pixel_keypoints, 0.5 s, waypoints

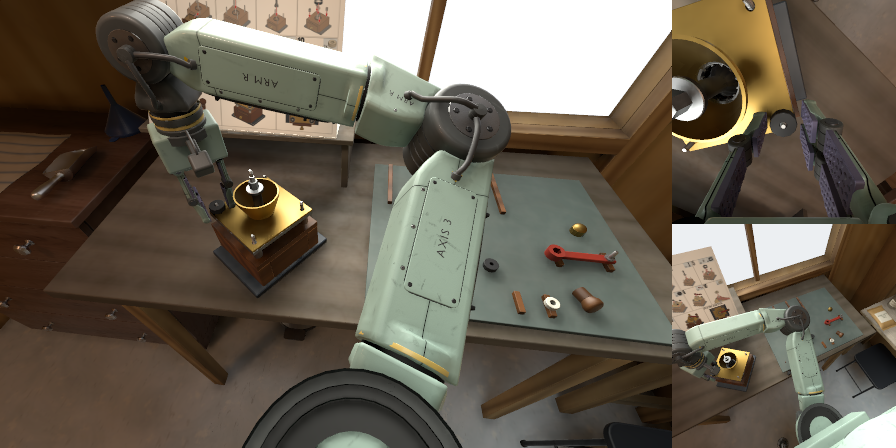R -208 -37 507, 0 67 75, -85 39 -35, 34. Base. Camera 487, 0 -67 -75

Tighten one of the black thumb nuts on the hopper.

R354376500383461493375471507
